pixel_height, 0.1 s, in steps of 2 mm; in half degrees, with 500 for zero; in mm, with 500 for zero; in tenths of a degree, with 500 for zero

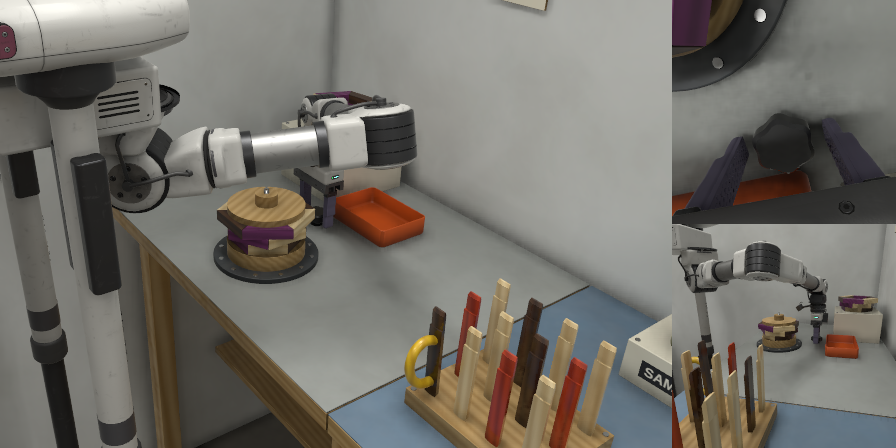R -7 705 1362, 0 100 1, -60 -1 80, 68. Base. Camera 1587, 2 47 88, 100 -5 0

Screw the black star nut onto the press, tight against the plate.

R316213442500500500460
